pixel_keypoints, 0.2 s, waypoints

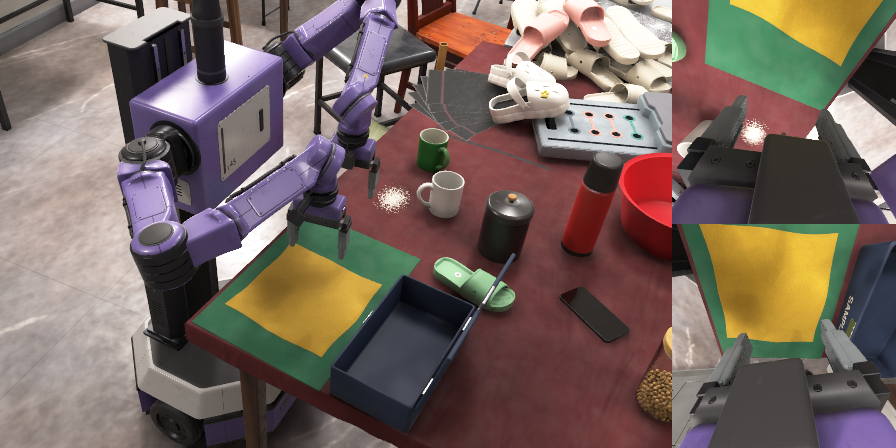R -37 42 1403, -5 76 65, 95 24 -22, 94. L 30 -85 1559, -4 76 64, -95 -23 22, 94. Base. Camera 1114, 4 -76 -65

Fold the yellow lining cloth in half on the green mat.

R484462499456520500509541499 L516378499489436499536452499 B509499355
